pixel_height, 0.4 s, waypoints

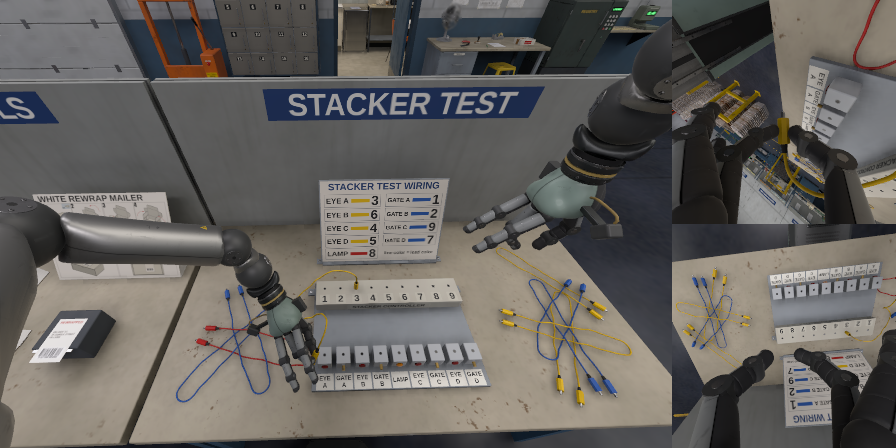R 345 355 306, 0 100 0, -100 0 0, 23, tips 0 -21 145, 23 103 129, 0 19 146, -23 103 129. L -57 635 211, 52 69 -51, 11 53 84, 9, tips 0 14 145, 23 -78 145, 0 -13 147, -23 -78 145. Base. Head 0 45. Camera 792, 0 71 70, 100 0 0

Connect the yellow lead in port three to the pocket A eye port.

R528241436500500500501t500500499i500500500m500500500r500500500 L316347134530525464491t500492497i500500500m500512496r500500500 B500500500
